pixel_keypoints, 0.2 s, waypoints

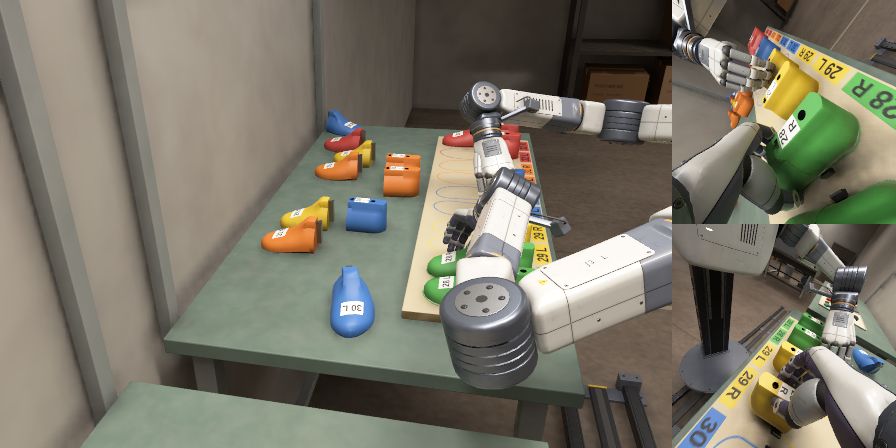R 358 -44 1224, 26 89 37, -12 41 -90, 21, tips 16 30 124, 22 66 125, 5 65 125, -12 64 121, -27 63 109. L 241 72 1100, -32 81 49, -18 45 -87, 65, tips 15 -8 125, 21 -89 125, 4 -87 125, -13 -80 122, -27 -82 109. Base. Camera 585, -2 -89 -45

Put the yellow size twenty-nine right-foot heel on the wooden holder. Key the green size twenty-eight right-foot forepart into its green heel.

R661387499670463495671471503t500499500i500499500m500499500r500499500l500499500 L655475499627569504626539494t499500500i500501500m500501500r500500500l500500500 B500500500
